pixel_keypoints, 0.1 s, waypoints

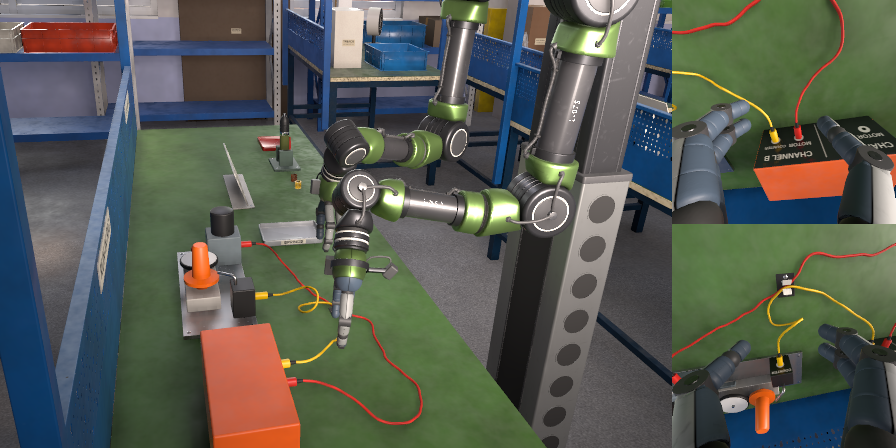R -23 33 1388, -11 97 24, 28 26 -92, 75, tips 0 -46 145, 12 45 146, -12 46 146. L 11 180 1117, -10 91 41, -1 41 -91, 74, tips 0 46 146, 12 -45 147, -12 -45 147. Base. Camera 1571, 4 -91 -41

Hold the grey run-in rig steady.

done
